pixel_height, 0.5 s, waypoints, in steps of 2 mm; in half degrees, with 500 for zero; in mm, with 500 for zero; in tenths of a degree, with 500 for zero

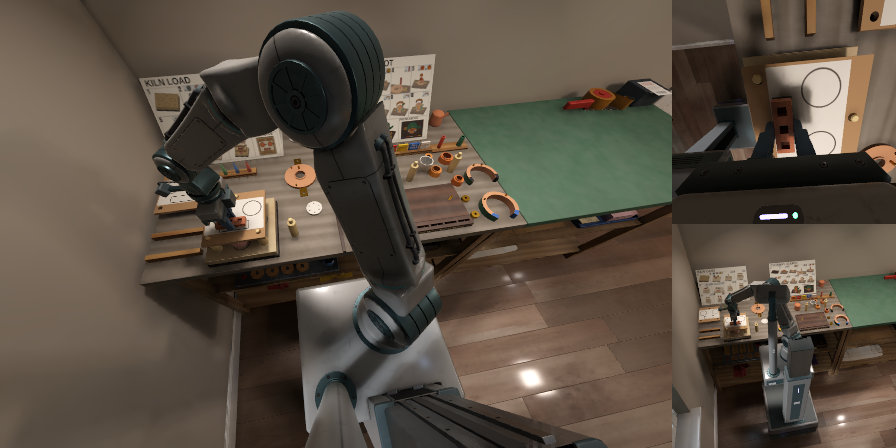R -291 525 325, 1 100 0, -17 0 99, 25. Base. Camera 1493, 0 86 52, 100 0 0

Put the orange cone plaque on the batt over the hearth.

R232222478500500500492
